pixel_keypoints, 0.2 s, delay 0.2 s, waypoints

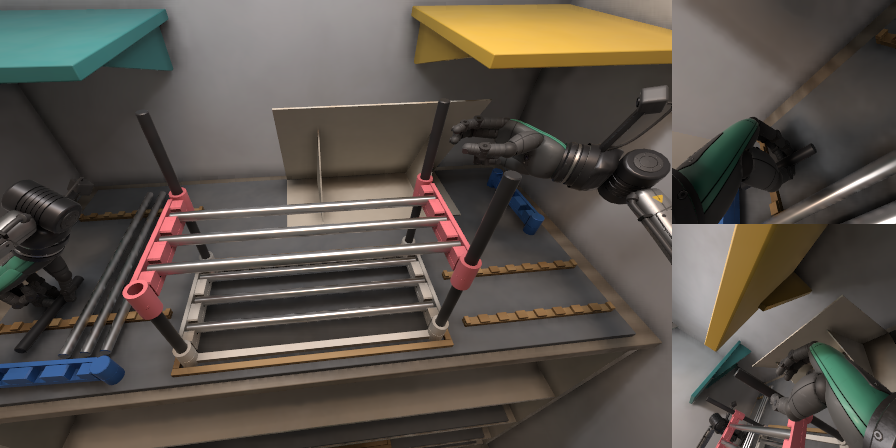R 200 -129 469, -99 9 -6, -10 -68 72, 28, tips 15 25 124, 24 68 126, 6 68 125, -10 40 66, -21 40 59. L -498 131 547, 6 78 62, 99 -12 5, 11, tips 15 -33 124, 24 -58 126, 6 -60 125, -10 -40 60, -21 -40 55. Base. Head -6 40. Camera 506, 1 -72 -69

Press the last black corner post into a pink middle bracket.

R700367501635388496620363503t501499500i500500500m500500500r500500499l500500500 L157516448220591455210593460t502482494i498510497m500508496r500499497l500500498 B500500500 E501500
